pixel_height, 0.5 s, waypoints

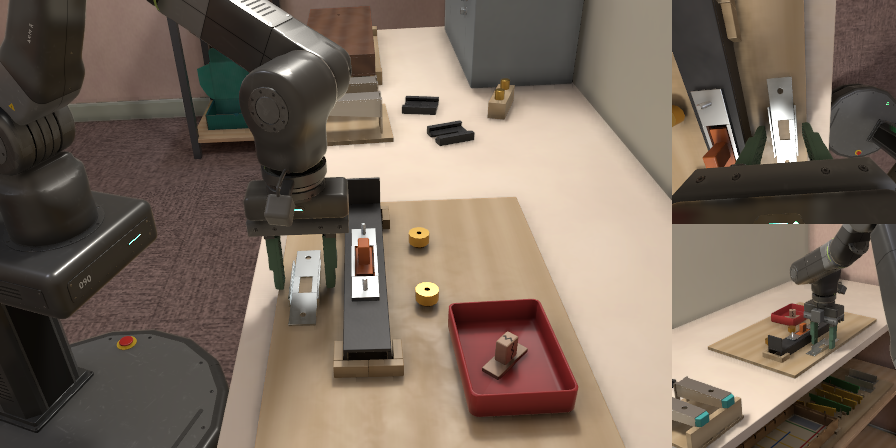R -63 455 610, 0 100 0, -100 0 2, 49. Camera 482, -3 53 85, 100 6 0

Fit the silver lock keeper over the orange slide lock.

R304275027500499500481
